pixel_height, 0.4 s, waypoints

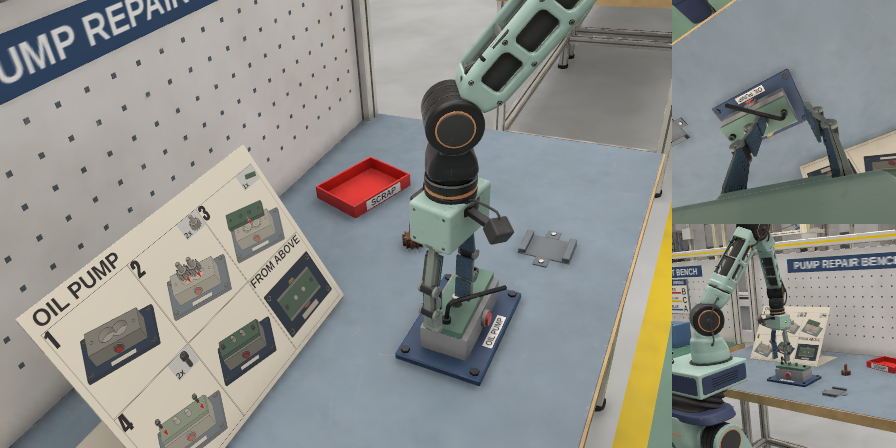R 93 597 643, -2 100 0, -66 -1 -75, 66. Base. Camera 702, -6 57 82, 99 11 0

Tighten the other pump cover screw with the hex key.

R462324105500497499474 B500500500
